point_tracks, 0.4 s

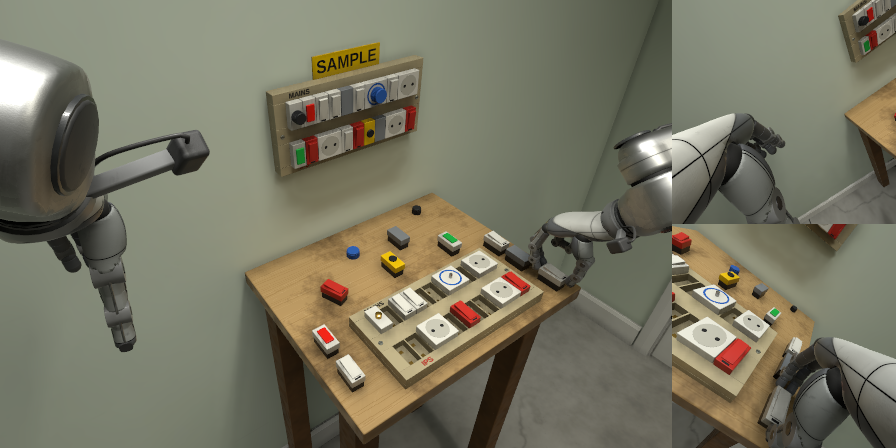R 400 85 827, 2 80 60, -55 -49 67, 44, tips 13 19 134, 26 79 135, 7 79 135, -11 43 71. L -202 59 414, 3 80 60, 56 49 -67, 104, tips 9 10 133, 25 -112 135, 6 -113 135, -11 -113 131. Base. Camera 605, -2 -80 -60
0: (572.7, 216.2, 0.755)
1: (568.8, 279.3, 0.806)
2: (538.4, 259.8, 0.849)
3: (0.013, 0.019, 0.134)
4: (0.026, 0.079, 0.135)
5: (0.007, 0.079, 0.135)
6: (-0.011, 0.043, 0.071)
10: (64.3, 173.7, 0.342)
11: (132.0, 330.9, 0.372)
12: (100.7, 251.6, 0.455)
13: (0.009, 0.010, 0.133)
14: (0.025, -0.112, 0.135)
15: (0.006, -0.113, 0.135)
16: (-0.011, -0.113, 0.131)
base: (0.000, 0.000, 0.000)

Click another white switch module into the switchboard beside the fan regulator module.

0: (568.8, 197.0, 0.728)
1: (560.4, 260.6, 0.785)
2: (537.9, 246.7, 0.816)
3: (0.017, 0.054, 0.125)
4: (0.024, 0.062, 0.131)
5: (0.007, 0.063, 0.130)
6: (-0.011, 0.044, 0.066)
10: (64.7, 173.7, 0.341)
11: (132.3, 331.0, 0.372)
12: (100.9, 251.5, 0.455)
